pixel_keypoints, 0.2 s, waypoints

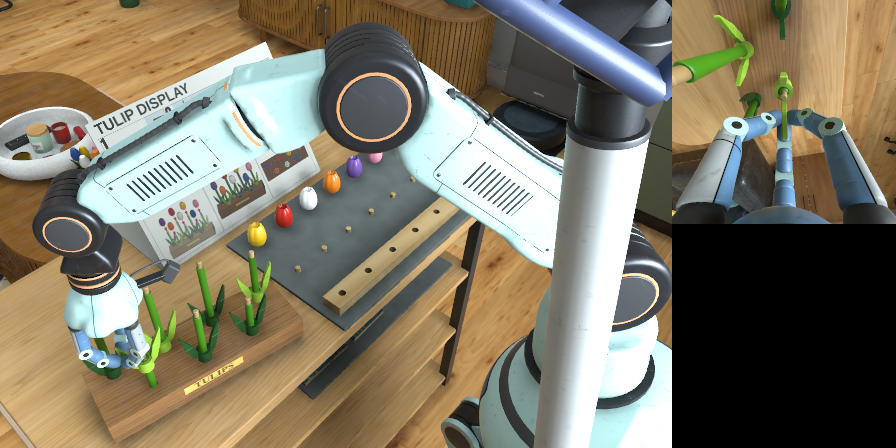R -295 180 817, -4 77 64, 8 64 -76, 2, tips 0 -10 146, 9 6 146, -6 4 146. Base. Camera 833, 0 -73 -68

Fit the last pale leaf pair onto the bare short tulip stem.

R276639541294714535291730540t500504498i495496497m502499498 B500500500
